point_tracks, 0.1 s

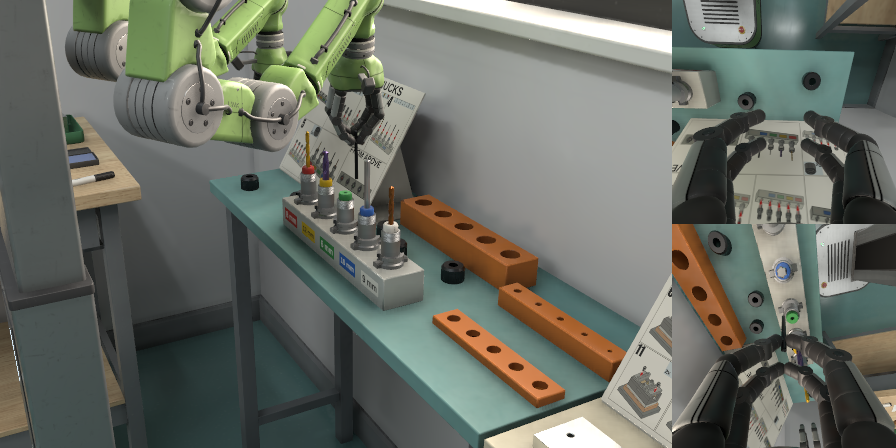R 31 -162 1427, -2 84 54, -96 12 -23, 1, tips 18 -8 147, 18 9 147, -18 6 146, -18 -6 146. L -137 -242 1766, 2 92 39, -45 -34 82, 42, tips 18 29 146, 18 -29 147, -18 -29 146, -18 29 146. Base. Camera 655, -1 -92 -39
0: (354.9, 68.4, 1.363)
1: (358.0, 131.6, 1.430)
2: (346.6, 132.7, 1.425)
3: (0.018, -0.008, 0.147)
4: (0.018, 0.009, 0.147)
5: (-0.018, 0.006, 0.146)
6: (-0.018, -0.006, 0.146)
10: (269.9, 59.0, 1.719)
11: (267.3, 110.2, 1.791)
12: (278.2, 116.7, 1.740)
13: (0.018, 0.029, 0.146)
14: (0.018, -0.029, 0.147)
15: (-0.018, -0.029, 0.146)
16: (-0.018, 0.029, 0.146)
base: (0.000, 0.000, 0.000)

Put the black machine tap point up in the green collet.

0: (343.4, 74.2, 1.382)
1: (346.1, 136.1, 1.449)
2: (335.4, 137.1, 1.444)
3: (0.018, 0.000, 0.143)
4: (0.018, -0.003, 0.142)
5: (-0.018, -0.002, 0.142)
6: (-0.018, 0.002, 0.142)
10: (269.9, 59.0, 1.719)
11: (267.4, 110.3, 1.791)
12: (278.2, 116.7, 1.740)
13: (0.019, 0.030, 0.147)
15: (-0.018, -0.028, 0.146)
